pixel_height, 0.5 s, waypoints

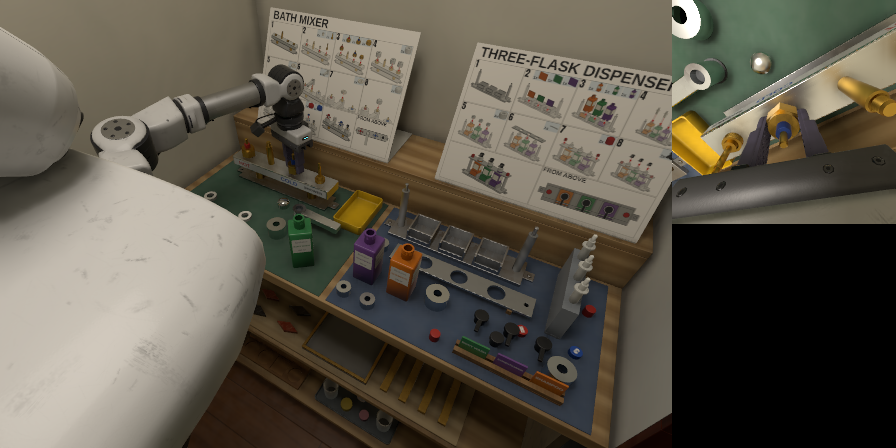R -115 585 831, 1 100 0, -67 0 74, 34. Camera 676, -1 69 72, 100 1 0

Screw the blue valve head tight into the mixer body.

R293165091501635501489
